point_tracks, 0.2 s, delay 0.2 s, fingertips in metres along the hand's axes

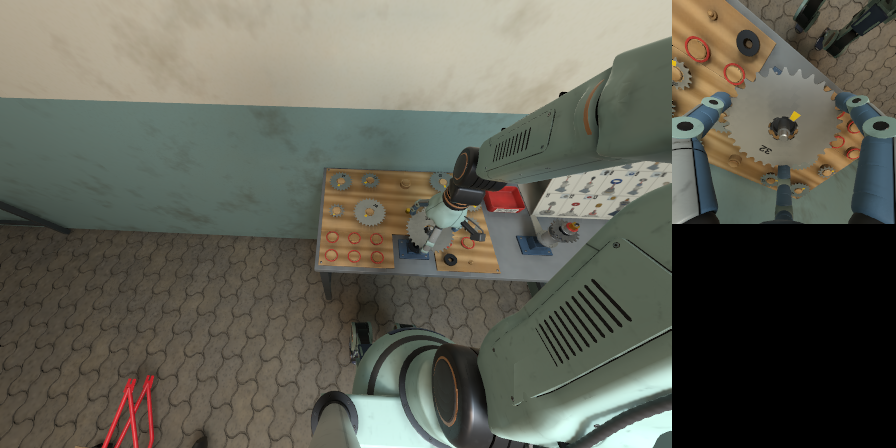R 266 16 633, 0 46 89, -100 5 -3, 124, tips 0 -72 147, 61 34 147, -59 34 147. Base. Camera 1509, 0 -46 -89
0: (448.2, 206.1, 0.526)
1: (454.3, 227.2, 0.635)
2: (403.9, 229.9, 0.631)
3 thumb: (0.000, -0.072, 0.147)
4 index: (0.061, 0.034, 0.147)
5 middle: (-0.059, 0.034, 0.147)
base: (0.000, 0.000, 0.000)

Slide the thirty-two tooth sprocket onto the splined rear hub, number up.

0: (447.8, 206.6, 0.528)
1: (451.4, 227.6, 0.636)
2: (406.3, 230.1, 0.633)
3 thumb: (0.000, -0.063, 0.149)
4 index: (0.048, 0.026, 0.149)
5 middle: (-0.049, 0.029, 0.149)
